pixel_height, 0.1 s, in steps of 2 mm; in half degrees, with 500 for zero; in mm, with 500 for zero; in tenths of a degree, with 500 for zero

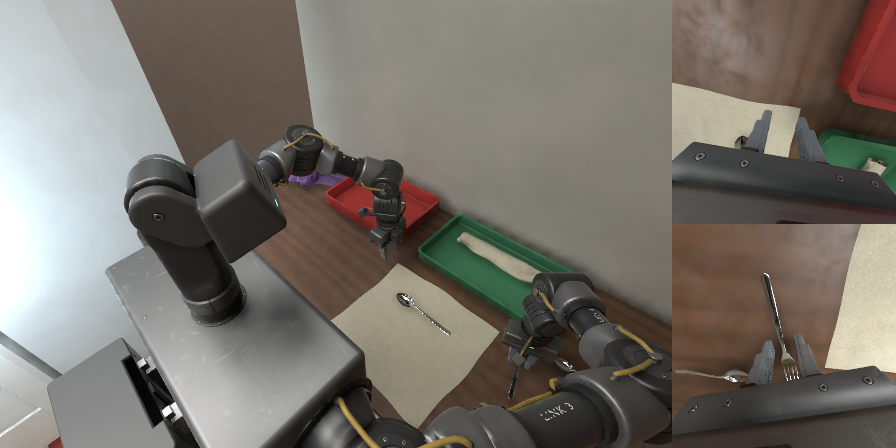R 379 894 412, 0 100 0, -86 0 52, 29. L 90 846 756, 2 100 2, 73 -3 68, 34. Base. Camera 1755, -6 68 73, 100 9 0

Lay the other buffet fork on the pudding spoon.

R518361425500501500500 L388250455 B500500500
